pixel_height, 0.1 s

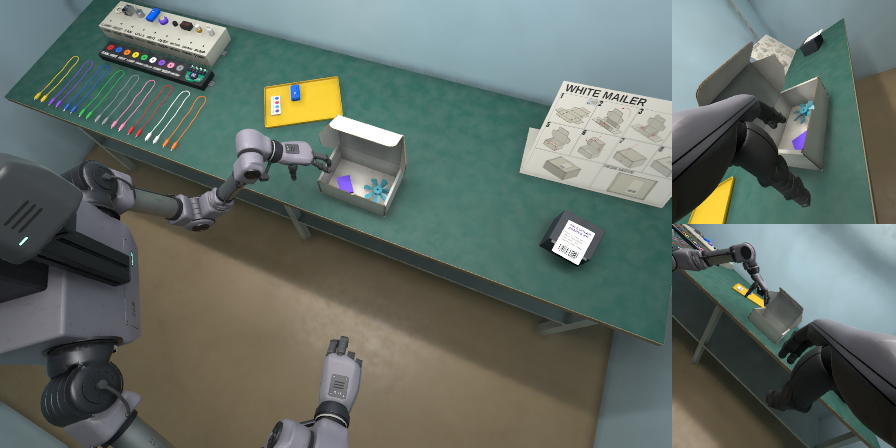R -81 857 25, 5 95 30, 15 -31 94, 51, tips 16 14 124, 23 79 125, 5 80 125, -11 40 66, -27 38 59. L -177 974 581, 19 98 3, -97 19 -15, 96, tips 15 12 123, 26 -104 125, 5 -106 125, -11 -40 66, -27 -38 59. Base. Camera 1109, -9 92 38, 99 10 0

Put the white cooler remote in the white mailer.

R338359251500500500501t501500501i500500500r500500500l500500500 L296169140500496499500t500500500i500498499m500500500r500500500l500500500 B500500500
